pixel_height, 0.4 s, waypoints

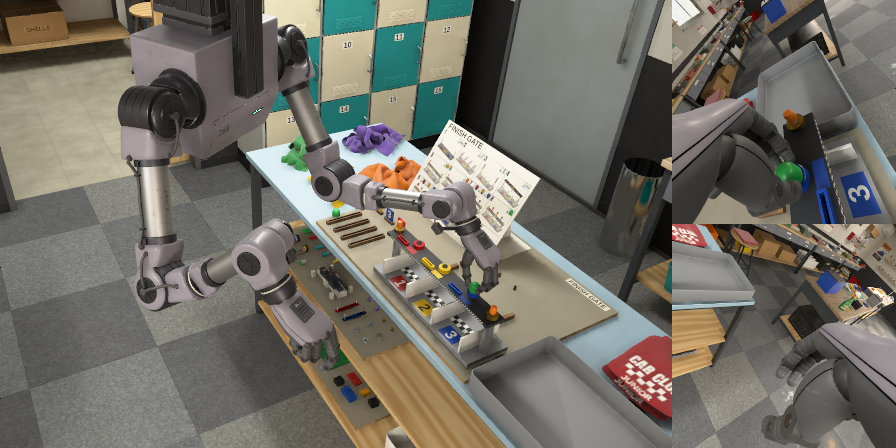R -7 879 852, 0 100 0, 86 0 -51, 43, tips 15 18 124, 23 76 125, 5 76 125, -11 40 65, -27 38 59. L 386 1023 1242, -2 100 -2, -70 0 71, 18, tips 15 -29 124, 22 -62 125, 5 -63 125, -12 -43 55, -28 -41 51. Base. Camera 1203, 2 57 82, 100 -4 0

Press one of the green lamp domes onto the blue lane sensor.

R311354324500500500499t500500500i500501500m500500500r500500500l500500500 L473287174500500500485t502481494i499510497m500510496r500500501l500500500
